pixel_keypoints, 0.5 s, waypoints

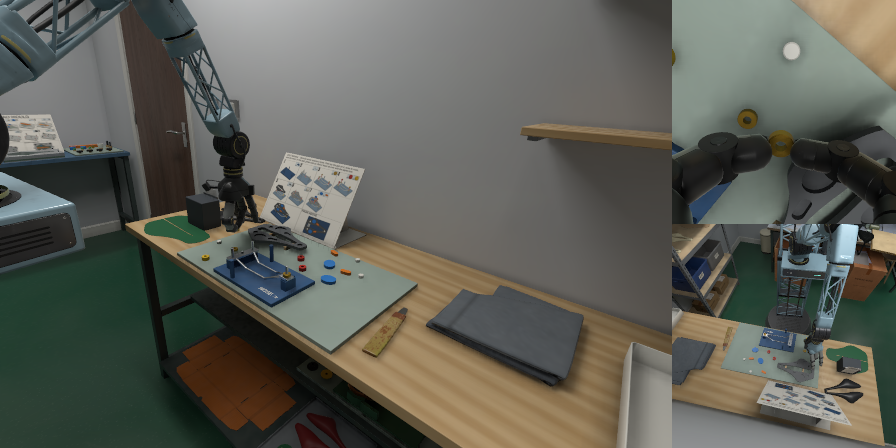R -332 14 1152, -5 93 36, 11 -35 93, 13, tips 0 -21 158, 30 104 172, 0 15 160, -30 101 173. Base. Camera 514, 4 -93 -36

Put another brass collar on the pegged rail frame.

R409447408411506415412502406t500503499i500496502m500496498 B500500500
